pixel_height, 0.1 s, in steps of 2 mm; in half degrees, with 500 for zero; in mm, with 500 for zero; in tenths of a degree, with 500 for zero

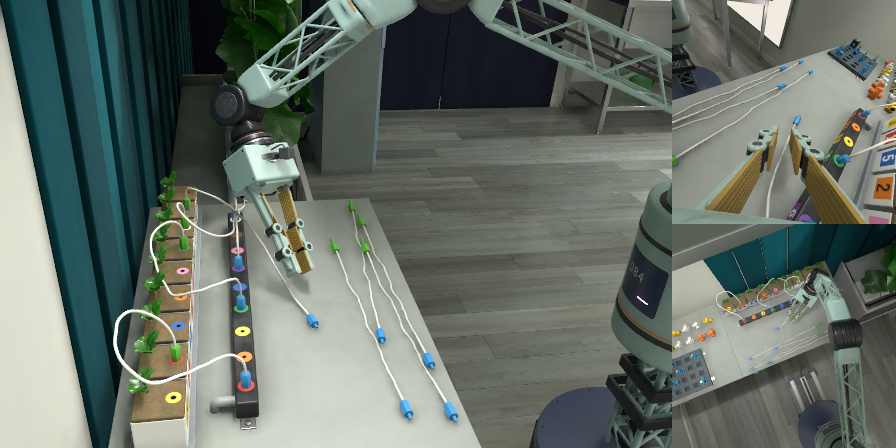R -50 690 1073, 39 72 -58, -67 -21 -71, 24. Base. Camera 1583, 2 49 87, 100 -4 0

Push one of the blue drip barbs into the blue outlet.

R290267444492513474500 B500500500
